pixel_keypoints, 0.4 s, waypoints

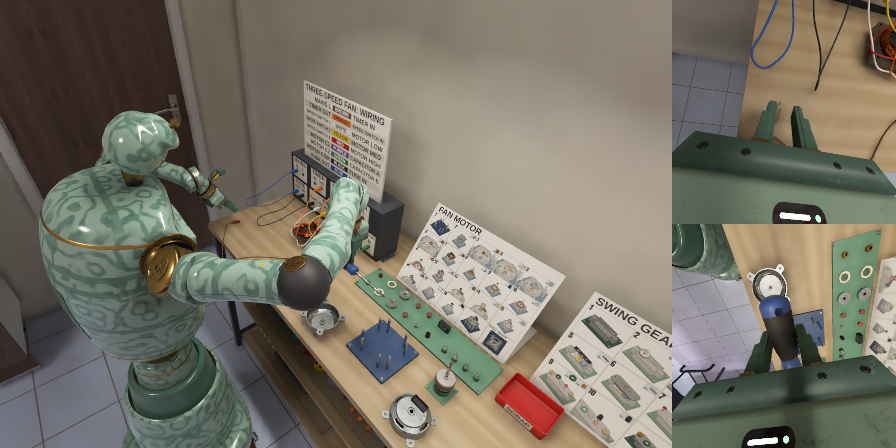R 21 103 978, -5 80 60, 78 -35 52, 33. L -409 -66 1471, 49 44 75, 56 51 -66, 22. Base. Camera 932, 4 -80 -60

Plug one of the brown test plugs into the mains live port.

R510503500504559508510555491 L378461485401479502393475495 B500500500
